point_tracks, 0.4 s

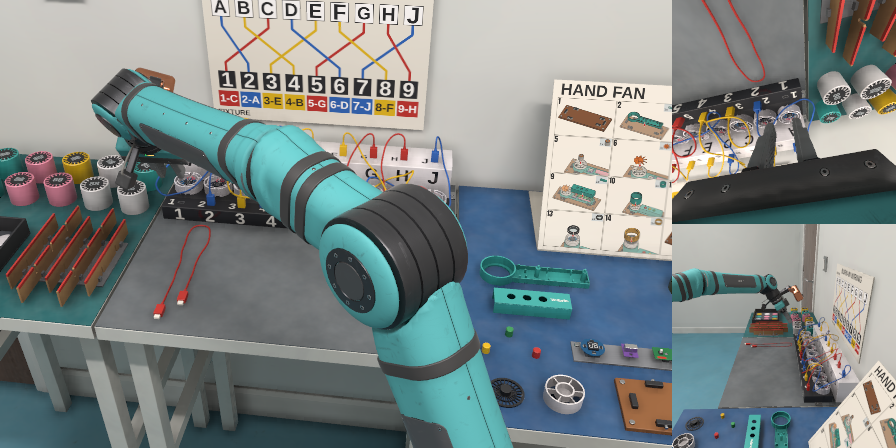R -293 -95 1277, 7 37 93, -99 -6 10, 24. Base. Camera 1607, 0 -81 -59
0: (149.0, 136.9, 1.166)
1: (181.9, 170.0, 1.275)
2: (158.0, 168.7, 1.279)
base: (0.000, 0.000, 0.000)

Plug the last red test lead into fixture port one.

0: (148.8, 149.1, 1.137)
1: (176.8, 202.4, 1.224)
2: (151.8, 201.0, 1.228)
